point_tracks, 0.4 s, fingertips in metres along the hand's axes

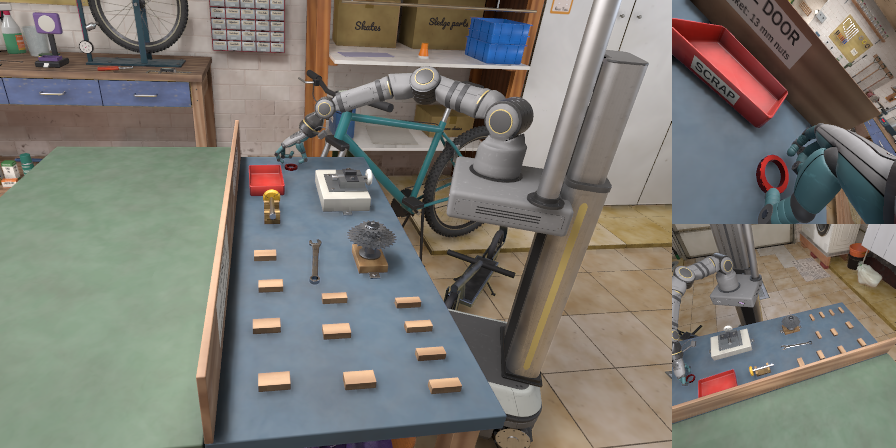R -147 -197 1499, -5 87 48, -100 -2 -8, 30, tips 13 10 91, 13 68 91, 5 37 62. Base. Camera 1377, 6 -87 -48
0: (290.6, 127.7, 1.441)
1: (298.0, 163.4, 1.501)
2: (282.8, 163.0, 1.497)
3 thumb: (0.013, 0.010, 0.091)
4 index: (0.013, 0.068, 0.091)
5 middle: (0.005, 0.037, 0.062)
base: (0.000, 0.000, 0.000)

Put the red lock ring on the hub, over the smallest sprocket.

0: (290.5, 132.7, 1.449)
1: (297.8, 168.0, 1.509)
2: (282.6, 167.5, 1.505)
3 thumb: (0.012, 0.009, 0.091)
4 index: (0.013, 0.069, 0.092)
